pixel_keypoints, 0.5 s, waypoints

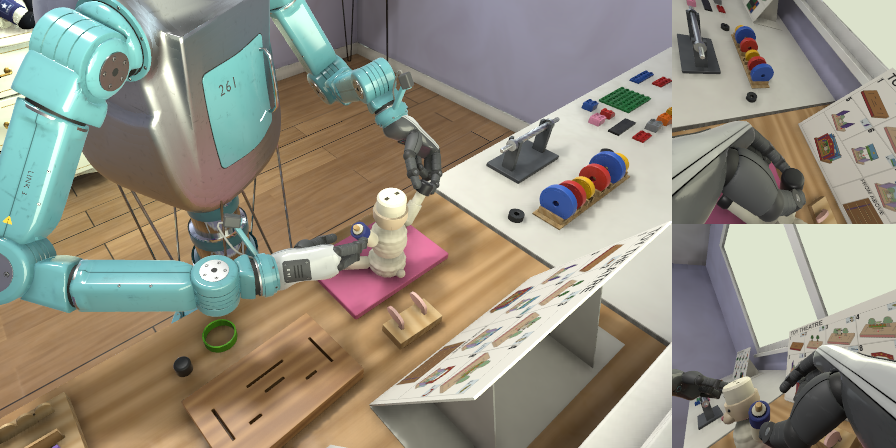R 17 27 773, 53 -29 80, 84 8 -53, 27, tips 15 17 124, 15 76 125, 6 43 74. L 165 -73 870, 1 94 -35, -79 -21 -57, 13, tips 16 -26 124, 15 -65 125, 7 -44 63. Base. Camera 1460, -2 -73 -68

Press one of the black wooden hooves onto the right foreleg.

R467562500498521498520525502t500500500i500500500m500500500 L583356499581435497595443501t499502500i500498500m500500500
